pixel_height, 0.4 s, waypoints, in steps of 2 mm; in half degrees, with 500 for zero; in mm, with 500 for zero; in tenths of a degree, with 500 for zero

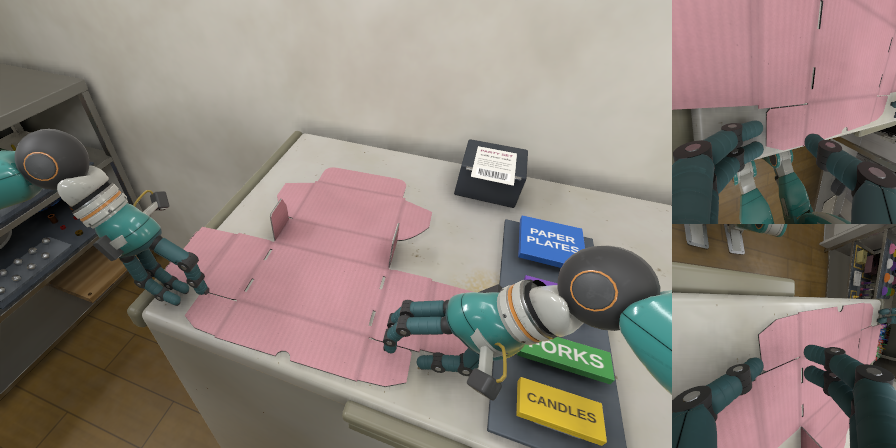R 96 447 251, -58 79 19, -75 -62 24, 39, tips 0 -29 145, 12 27 146, -12 27 146. L -221 449 350, 51 84 -17, 80 -54 -26, 40, tips 0 29 145, 12 -28 147, -12 -28 147. Base. Camera 1269, 0 68 74, 100 0 0

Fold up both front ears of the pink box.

R408351406500500500501t500499500i500500500m500500500 L189291406500500500501t500500500i500500500m500500500 B500500500
